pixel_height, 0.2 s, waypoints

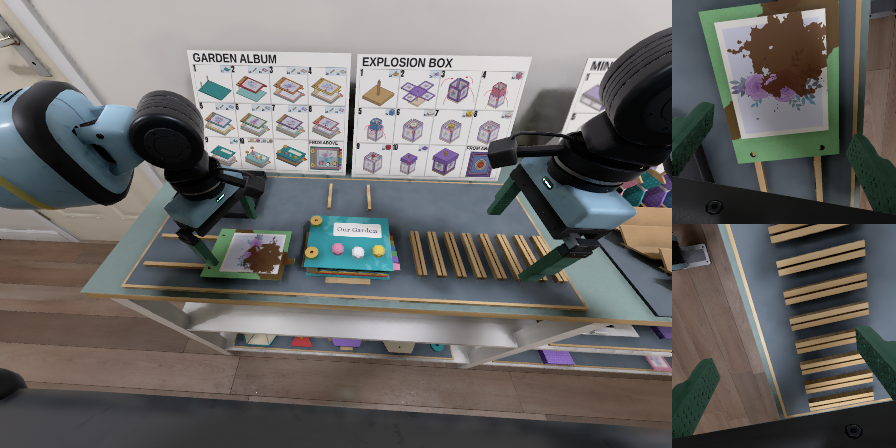R 265 280 199, 0 100 0, 5 0 100, 110. L -197 351 257, 0 100 0, -39 0 -92, 107. Base. Head 3 51. Camera 440, 0 78 63, 100 0 0

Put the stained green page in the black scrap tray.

R512237161 L224238071500468500500 B500500500
